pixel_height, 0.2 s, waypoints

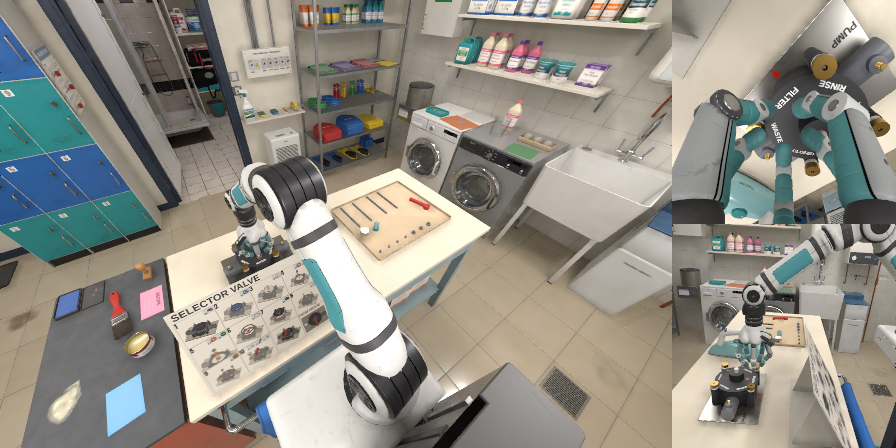R -299 703 571, 0 100 0, -40 0 92, 39, tips 0 -27 146, 26 -9 147, 16 23 147, -16 22 147, -26 -9 147. Base. Head -33 44. Camera 856, 0 70 71, 100 0 0

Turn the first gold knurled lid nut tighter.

R255250153500482500499t500501499i500500500m500500500r500501499l500500500 B500500500
